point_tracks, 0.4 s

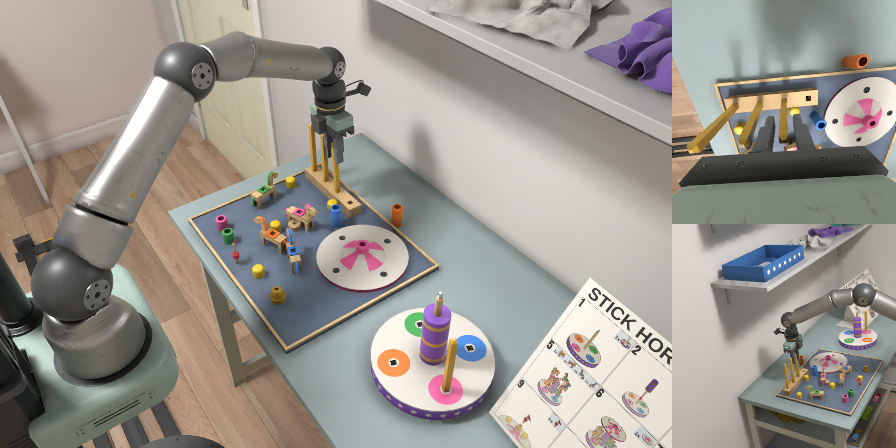R -3 -163 1367, 7 78 63, 56 49 -67, 26. Camera 1708, -3 -75 -67
0: (330.0, 108.3, 1.292)
1: (328.3, 150.1, 1.382)
2: (339.0, 158.1, 1.352)

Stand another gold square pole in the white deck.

0: (330.2, 109.2, 1.293)
1: (331.4, 153.1, 1.376)
2: (336.1, 156.6, 1.362)
